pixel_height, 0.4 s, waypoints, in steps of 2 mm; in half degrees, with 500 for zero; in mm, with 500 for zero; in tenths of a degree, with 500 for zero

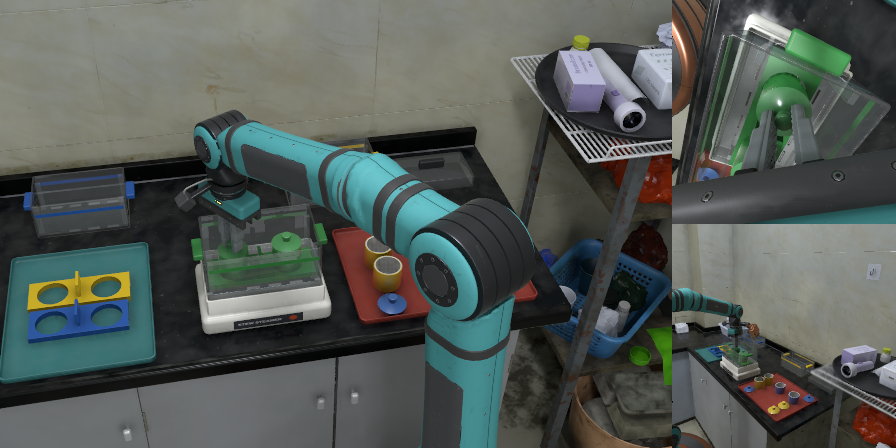R -164 1007 1134, 0 100 0, -76 0 65, 16. Base. Camera 1893, 2 65 76, 100 -2 0

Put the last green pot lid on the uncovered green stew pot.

R231241443501500500511 B500500500
